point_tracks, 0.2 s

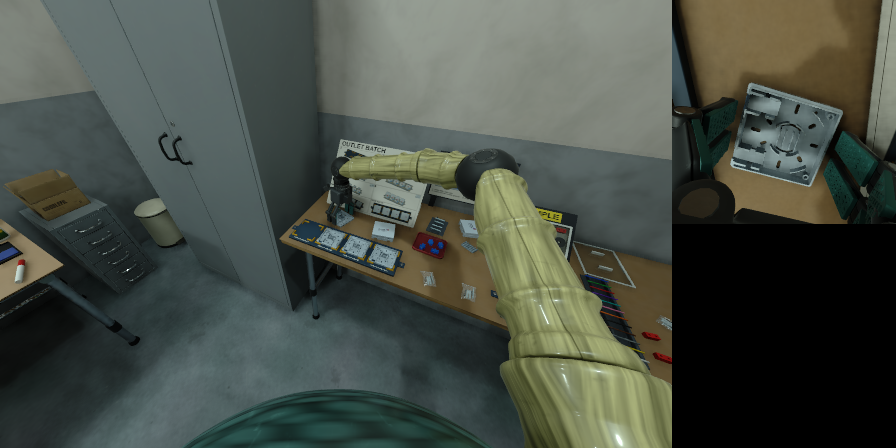R 22 -34 998, -1 76 64, 72 -44 53, 96. Base. Camera 1436, 0 -76 -65
0: (340.5, 192.3, 0.921)
1: (330.3, 221.0, 0.968)
2: (348.9, 209.9, 1.029)
base: (0.000, 0.000, 0.000)

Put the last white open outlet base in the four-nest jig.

0: (340.5, 192.4, 0.921)
1: (331.9, 220.1, 0.973)
2: (347.6, 210.8, 1.025)
